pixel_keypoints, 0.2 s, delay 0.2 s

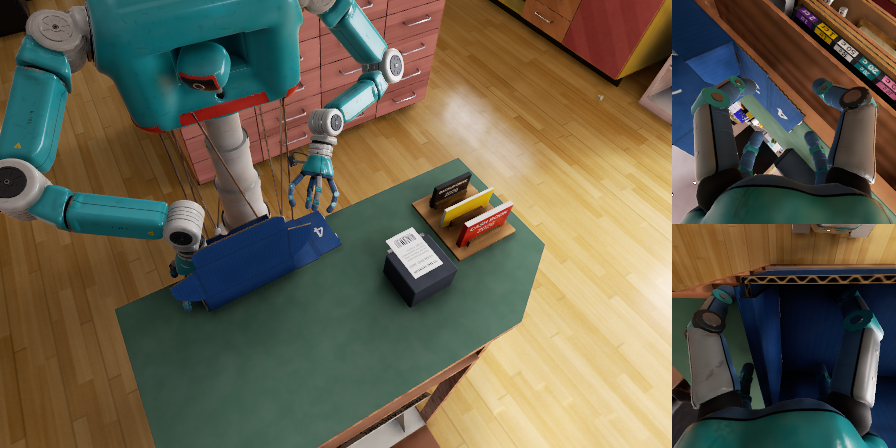R -305 132 1012, -8 62 78, 96 26 -11, 122, tips 0 -67 123, 68 0 123, 0 68 123, -67 0 124. L -63 -47 1135, -17 98 5, -22 -9 97, 80, tips 0 47 123, 46 0 123, 0 -46 123, -47 0 123. Base. Camera 918, 1 -59 -81

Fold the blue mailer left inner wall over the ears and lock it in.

R360541514341575509394600511t500500499i498500501m500500500r500500500 L489416479476485483485489474t500500500i500500500m500499500r500500500 B500500500
